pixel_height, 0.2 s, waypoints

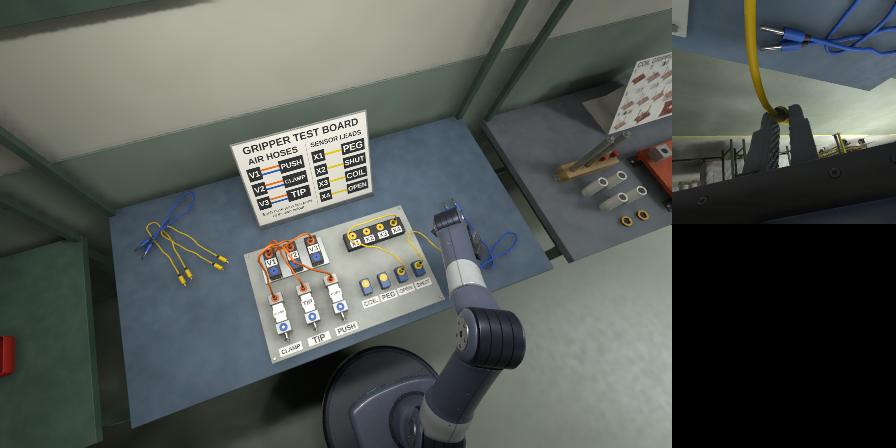R 446 950 267, 57 77 -29, 46 0 89, 12. Base. Camera 1086, 3 92 39, 100 -3 0

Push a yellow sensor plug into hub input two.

R465282176516552520488 B500499500
